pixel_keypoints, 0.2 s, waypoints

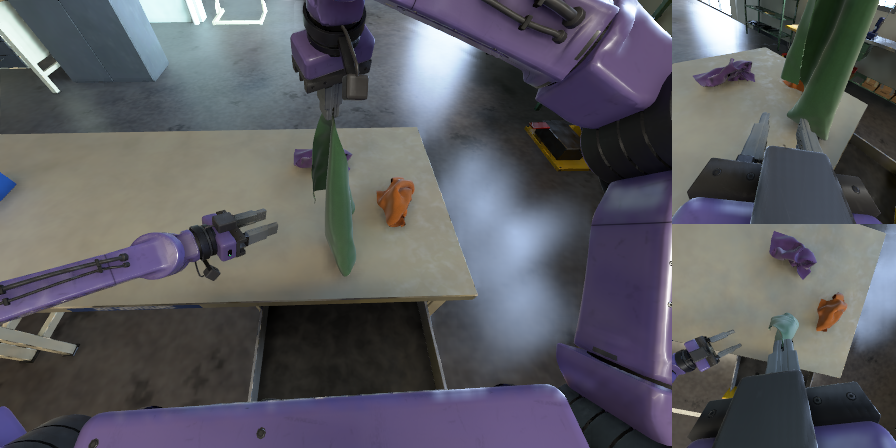R -11 -193 425, -6 27 96, 90 -41 18, 2. L -159 -5 586, 72 -29 64, 64 62 -45, 40. Base. Head -3 54. Camera 1476, 0 -58 -81

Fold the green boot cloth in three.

R482217512481322514491318508 L383526496441504507424483501 B500500500
